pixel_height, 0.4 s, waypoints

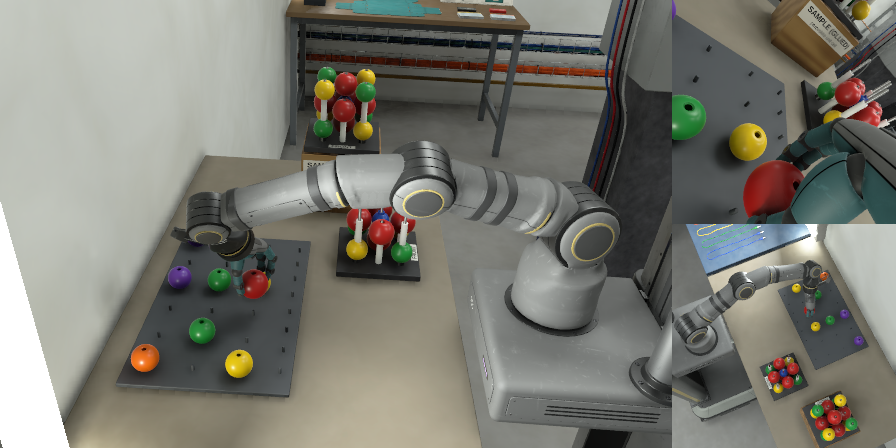R -120 665 870, 0 100 0, 54 0 84, 45, tips 13 11 104, 18 67 105, 3 69 105. Base. Camera 747, 2 53 85, 100 -4 0

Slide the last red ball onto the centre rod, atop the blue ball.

R312207184489505498486t501518497i499488498m500495499 B500500500
